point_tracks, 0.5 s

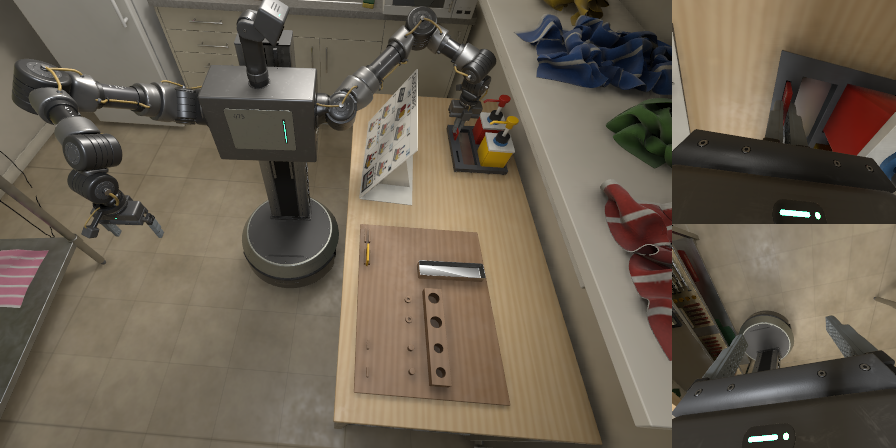R -555 23 919, -2 55 84, -100 -3 0, 110. L 488 -384 1324, -2 54 84, 100 7 -2, 5. Base. Camera 949, 2 -55 -84
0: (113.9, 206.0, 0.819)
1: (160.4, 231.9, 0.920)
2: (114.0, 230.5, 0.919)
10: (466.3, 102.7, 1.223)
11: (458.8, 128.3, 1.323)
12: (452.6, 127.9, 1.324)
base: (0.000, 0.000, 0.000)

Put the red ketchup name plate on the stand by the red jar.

0: (113.9, 206.1, 0.819)
1: (160.4, 232.0, 0.920)
2: (114.0, 230.5, 0.919)
10: (465.1, 105.5, 1.234)
11: (457.1, 130.6, 1.334)
12: (452.1, 130.3, 1.334)
